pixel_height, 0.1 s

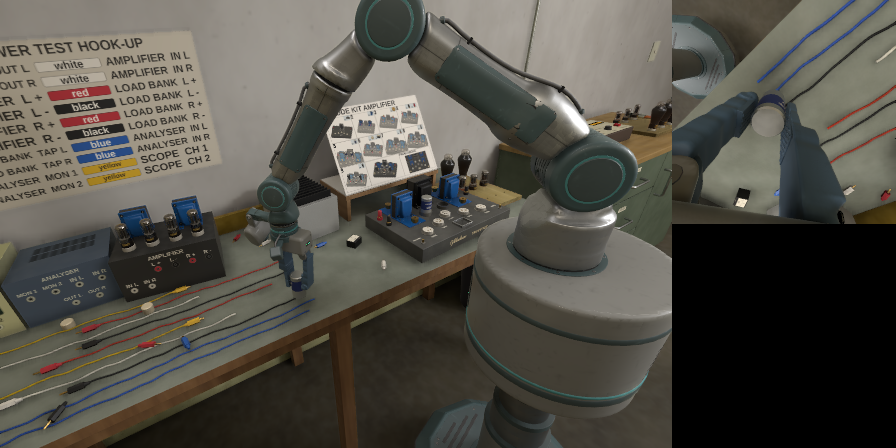R -145 529 674, -1 100 1, -90 -1 44, 33. Base. Camera 589, -3 49 87, 100 7 0

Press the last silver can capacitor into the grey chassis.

R304263090500483500467 B500500500
